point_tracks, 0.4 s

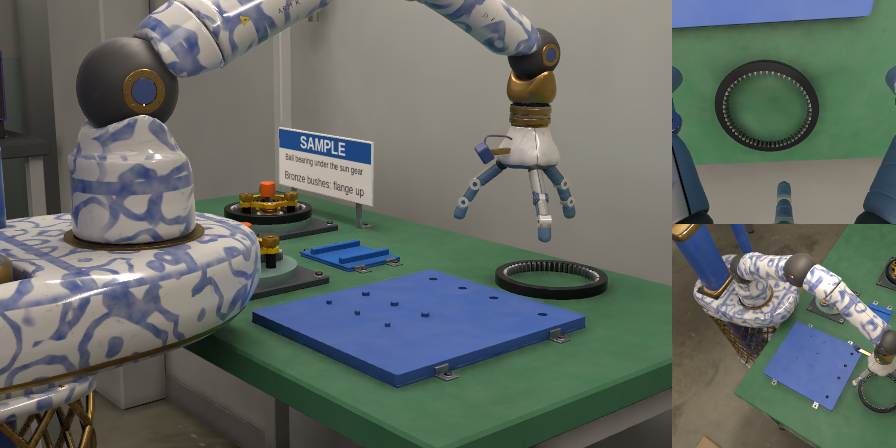R 280 1 1412, -1 98 22, -9 -22 97, 142, tips 0 -99 136, 86 49 135, -86 50 136. Base. Camera 1223, 0 -98 -22
0: (527.5, 143.7, 1.386)
1: (539.3, 236.4, 1.334)
2: (508.3, 212.3, 1.491)
3: (0.000, -0.099, 0.136)
4: (0.086, 0.049, 0.135)
5: (-0.086, 0.050, 0.136)
base: (0.000, 0.000, 0.000)

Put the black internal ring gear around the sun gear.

0: (551.1, 180.2, 1.391)
1: (565.5, 273.9, 1.339)
2: (531.1, 245.9, 1.496)
3: (0.000, -0.100, 0.135)
4: (0.086, 0.050, 0.135)
5: (-0.085, 0.049, 0.135)
